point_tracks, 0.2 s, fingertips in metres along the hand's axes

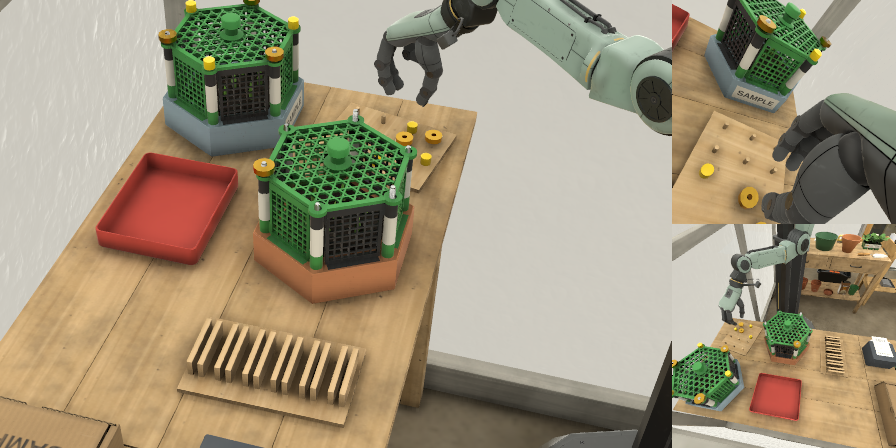R 118 -220 1628, -3 74 67, -76 -45 47, 38, tips 19 28 149, 31 84 150, 8 85 150, -13 48 79. Camera 1038, 3 -75 -67
0: (413.0, 23.4, 1.548)
1: (421.5, 94.8, 1.615)
2: (393.4, 81.3, 1.642)
3 thumb: (0.019, 0.028, 0.149)
4 index: (0.031, 0.084, 0.150)
5 middle: (0.008, 0.085, 0.150)
6 ring: (-0.013, 0.048, 0.079)

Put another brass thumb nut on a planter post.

0: (412.2, 47.6, 1.581)
1: (421.8, 115.7, 1.649)
2: (391.7, 104.0, 1.672)
3 thumb: (0.020, 0.028, 0.149)
